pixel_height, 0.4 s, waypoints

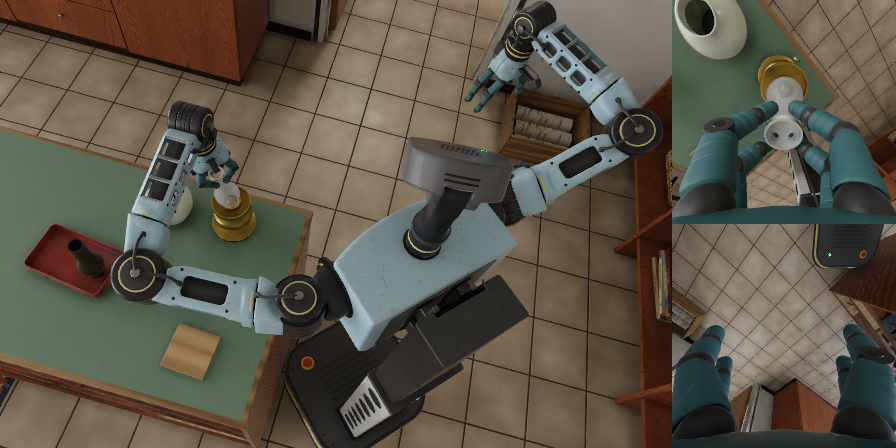R 487 939 861, 0 100 0, -86 0 -51, 112, tips 19 -66 131, 19 66 131, -19 66 131, -19 -66 131. L -171 1024 635, 12 99 8, 85 -14 51, 8, tips 19 12 131, 19 -13 131, -19 -13 131, -19 12 130. Base. Camera 1287, 9 89 45, 99 -10 0

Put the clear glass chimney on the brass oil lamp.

R494092348 L222174258496500508492t499488495i502518492m502518492r502483492 B500500500
